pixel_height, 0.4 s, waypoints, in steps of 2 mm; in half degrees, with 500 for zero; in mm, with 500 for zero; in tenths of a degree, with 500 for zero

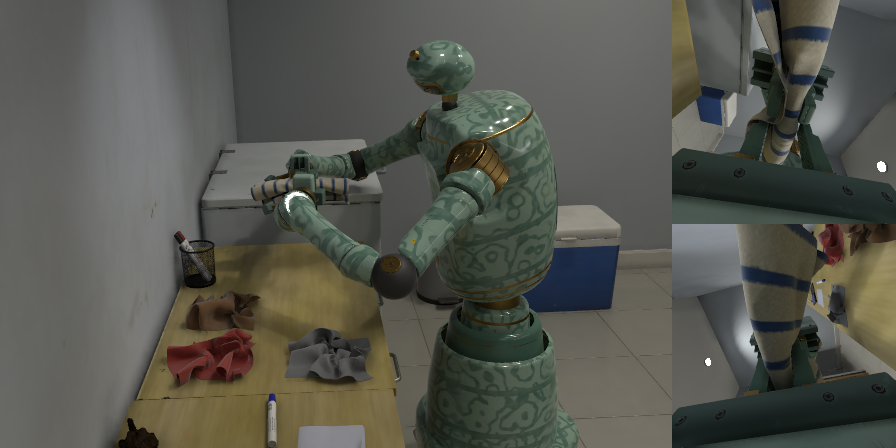R -106 501 1727, -1 1 -100, 0 100 1, 17. L -69 498 1736, 17 0 98, -1 -100 0, 36. Base. Camera 1482, -1 33 94, 100 3 0

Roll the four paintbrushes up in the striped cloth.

R297187491501500500497 L310188492495498501500 B500500500
